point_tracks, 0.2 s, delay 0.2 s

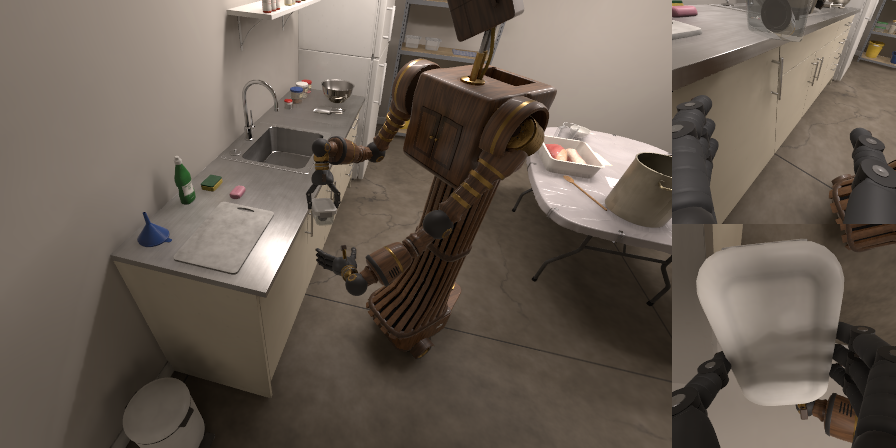R -52 -82 1381, 4 97 23, 98 -8 17, 92, tips 0 -59 145, 23 51 146, 0 51 147, -23 51 146. L 2 117 1315, -29 -38 88, 96 -14 26, 126, tips 0 75 145, 23 -74 147, 0 -74 147, -23 -74 146. Camera 1844, 7 -76 -65
0: (321.3, 175.0, 1.353)
1: (309.5, 204.5, 1.371)
2: (335.7, 202.8, 1.390)
3: (0.000, -0.059, 0.145)
4: (0.023, 0.051, 0.146)
5: (0.000, 0.051, 0.147)
6: (-0.023, 0.051, 0.146)
10: (344.9, 266.9, 1.210)
11: (352.6, 249.2, 1.334)
12: (317.8, 254.9, 1.296)
13: (0.000, 0.075, 0.145)
14: (0.023, -0.074, 0.147)
15: (0.000, -0.074, 0.147)
16: (-0.023, -0.074, 0.146)

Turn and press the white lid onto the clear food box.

0: (316.3, 152.3, 1.334)
1: (305.4, 181.9, 1.361)
2: (328.5, 181.4, 1.371)
3: (0.000, -0.032, 0.145)
4: (0.023, 0.036, 0.146)
5: (0.000, 0.038, 0.147)
6: (-0.023, 0.037, 0.146)
10: (345.4, 266.9, 1.209)
11: (353.0, 249.1, 1.333)
12: (318.2, 254.9, 1.296)
15: (0.000, -0.074, 0.146)
16: (-0.023, -0.073, 0.146)
